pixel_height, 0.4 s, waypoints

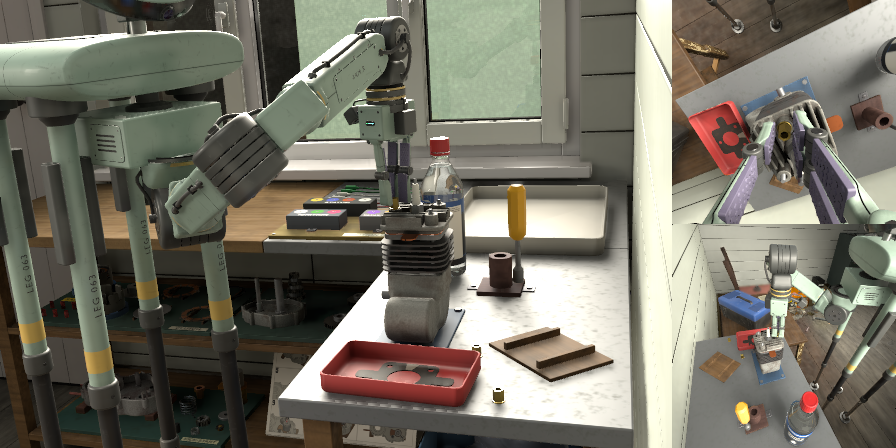R 68 302 1294, 0 100 0, 68 0 73, 19. Base. Camera 536, -2 26 97, 100 8 0

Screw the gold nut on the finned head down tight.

R391192234500395500500 B500500500
